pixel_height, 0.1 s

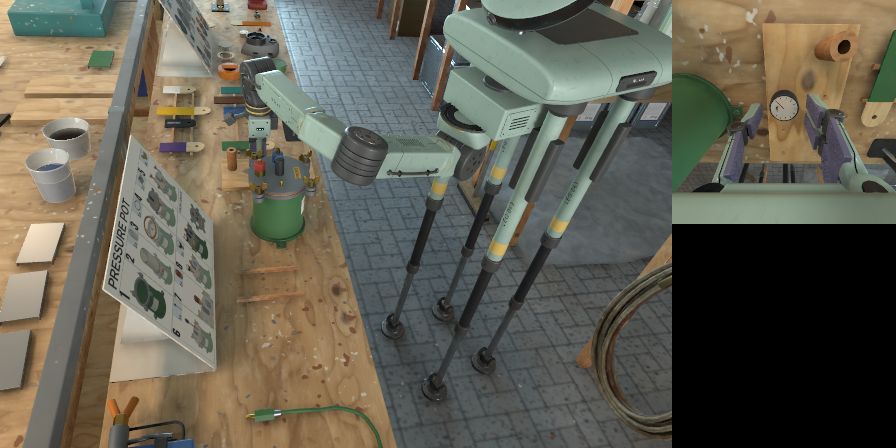R -128 798 1104, 0 100 0, -19 0 98, 55. Base. Camera 879, 7 67 73, 100 -10 0

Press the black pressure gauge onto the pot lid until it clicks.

R258163064500500500500
